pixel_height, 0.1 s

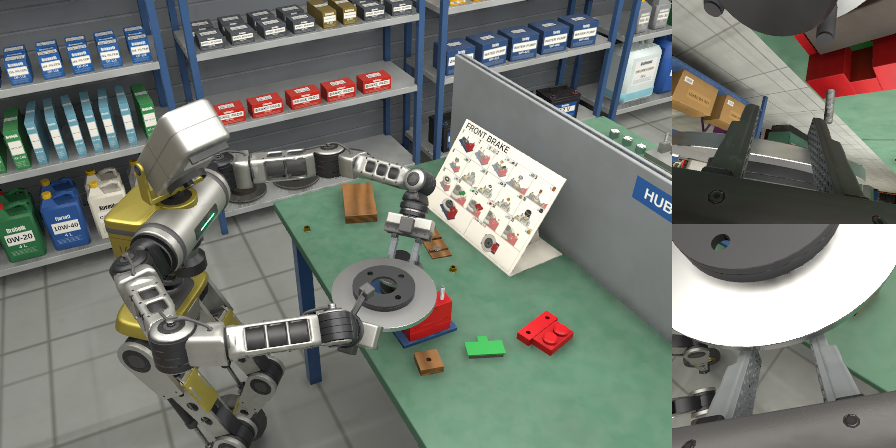R 14 971 963, 26 72 64, 92 1 -39, 40. L 109 972 1185, -27 73 -63, 92 1 -39, 41. Base. Camera 1149, -3 58 81, 100 5 0

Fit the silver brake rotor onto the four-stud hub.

R363326190502500498499 L398262190497501500499 B502500497
